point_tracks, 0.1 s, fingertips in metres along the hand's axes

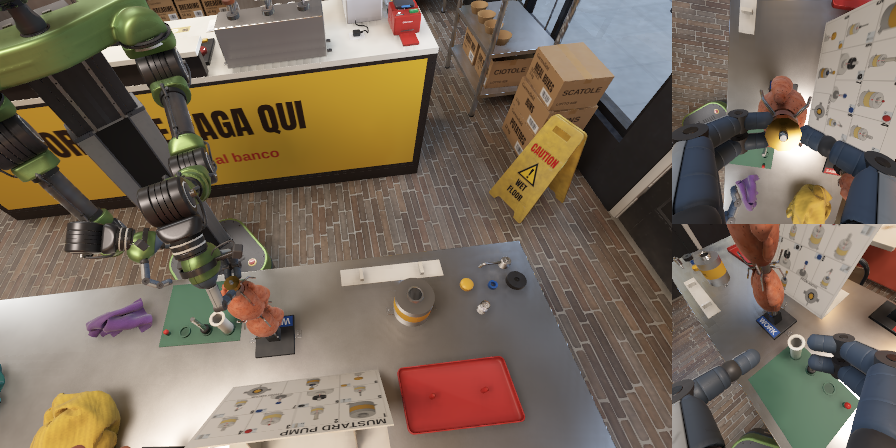R -414 135 881, 70 68 21, -56 71 -43, 46, tips 0 -32 130, 12 31 130, -12 31 130. L -218 134 716, 29 52 81, 13 81 -57, 24, tips 0 22 128, 12 -19 129, -12 -20 129. Base. Camera 1830, -8 -56 -82
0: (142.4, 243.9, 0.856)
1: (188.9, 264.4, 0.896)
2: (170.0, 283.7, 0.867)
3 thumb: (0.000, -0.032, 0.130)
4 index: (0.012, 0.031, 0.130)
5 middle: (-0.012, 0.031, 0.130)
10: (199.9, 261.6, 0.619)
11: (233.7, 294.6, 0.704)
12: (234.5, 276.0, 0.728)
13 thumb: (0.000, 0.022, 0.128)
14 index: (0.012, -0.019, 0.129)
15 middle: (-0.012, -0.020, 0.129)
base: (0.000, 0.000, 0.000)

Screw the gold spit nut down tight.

0: (142.5, 243.7, 0.856)
1: (189.0, 264.2, 0.896)
2: (170.1, 283.5, 0.867)
3 thumb: (0.000, -0.033, 0.130)
4 index: (0.012, 0.030, 0.130)
10: (201.4, 256.0, 0.625)
11: (230.2, 291.1, 0.708)
12: (236.8, 279.6, 0.722)
13 thumb: (0.000, 0.008, 0.121)
14 index: (0.012, -0.008, 0.124)
15 middle: (-0.012, -0.008, 0.124)
